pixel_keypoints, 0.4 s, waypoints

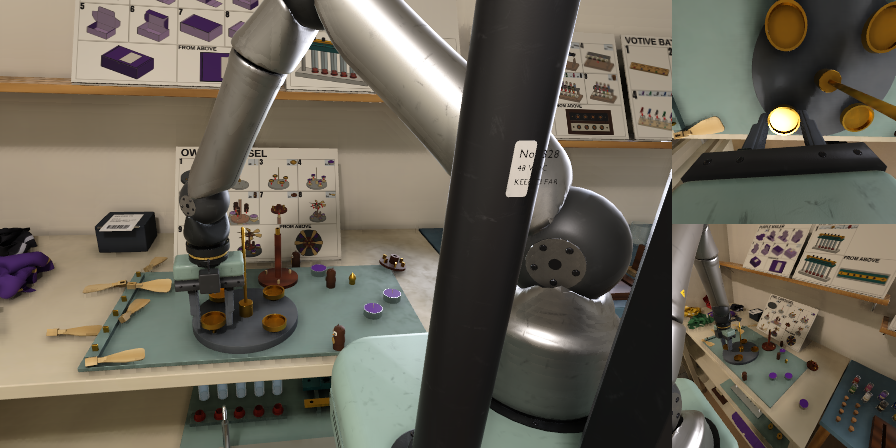R -218 169 756, -5 93 37, 97 -5 25, 43. Camera 1295, 4 -93 -36

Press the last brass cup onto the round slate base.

R374562509362653509394647507
